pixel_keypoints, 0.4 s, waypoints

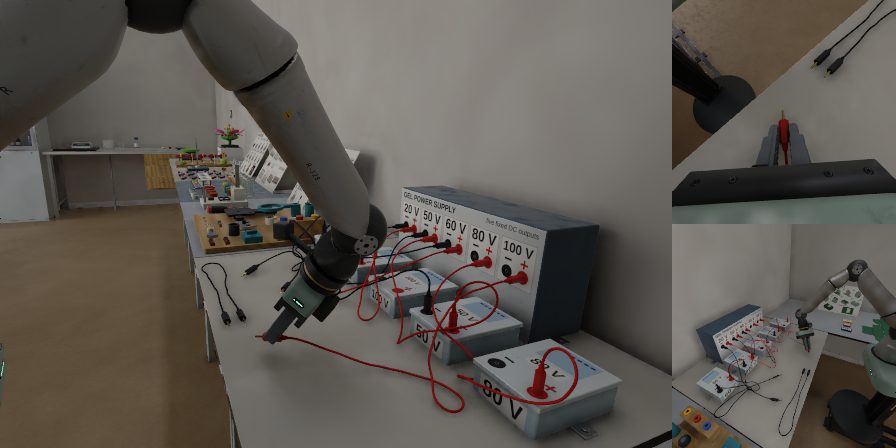R -95 169 637, -57 73 39, 29 -26 92, 13. Base. Camera 375, 3 -97 -25

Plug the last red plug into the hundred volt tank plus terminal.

R493519574478620572481611552 B500500500
